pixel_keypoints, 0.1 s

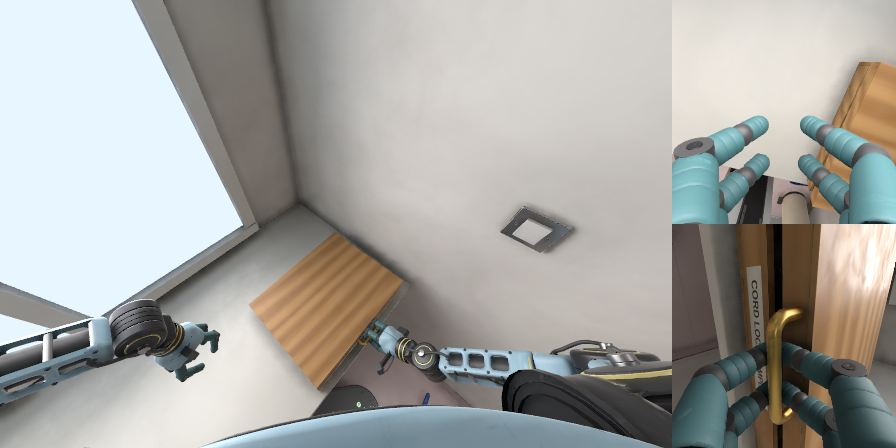R 110 348 728, -53 6 84, -51 -82 -26, 0, tips 19 -10 130, 19 -1 127, -19 -1 127, -19 -10 131. L -325 312 540, 0 64 77, 46 -68 57, 25, tips 19 21 131, 19 -20 131, -19 -20 131, -19 20 131. Base. Head -8 50. Camera 857, 0 -64 -77

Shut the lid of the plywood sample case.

R562682508535664507532658507t500521488i500476482m500476482r500532479 L337674499373676503357708496t500501500i500500500m500501500r500500500 B500500500 E501500
